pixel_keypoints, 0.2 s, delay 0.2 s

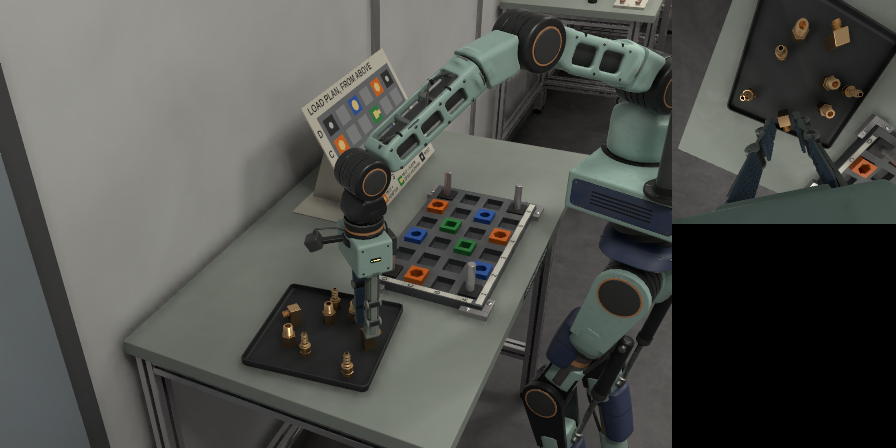R 53 163 1262, 5 85 52, -34 -48 81, 32. Base. Camera 871, -4 -85 -53

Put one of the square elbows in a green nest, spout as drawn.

R529570509533662516527647501 B500500500
